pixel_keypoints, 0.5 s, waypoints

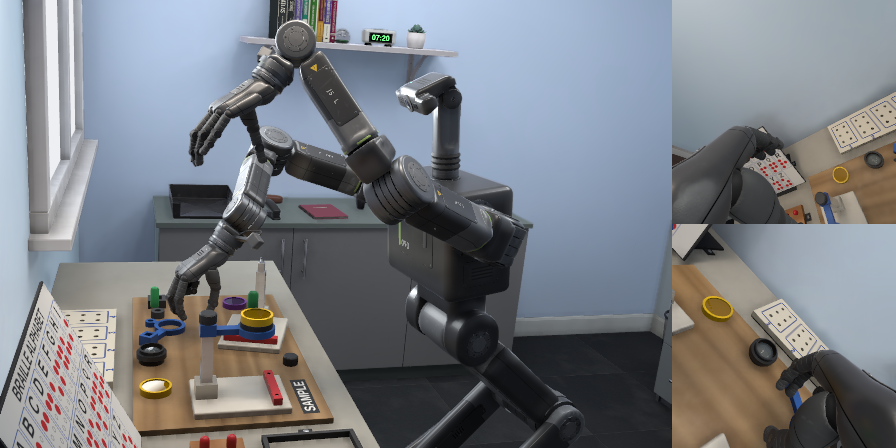R -288 179 1539, -8 97 24, -87 5 -49, 42, tips 15 18 125, 24 75 126, 6 75 125, -10 40 66, -21 39 59. L -183 -115 1287, -7 97 25, 91 -4 42, 96, tips 15 12 123, 21 -106 124, 4 -106 125, -13 -107 122, -28 -104 102. Base. Camera 669, 7 -97 -25

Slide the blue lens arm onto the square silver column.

R328541495343627485310623506t500500500i500501500m500500500r500500500l500500499 L396294500 B500500500
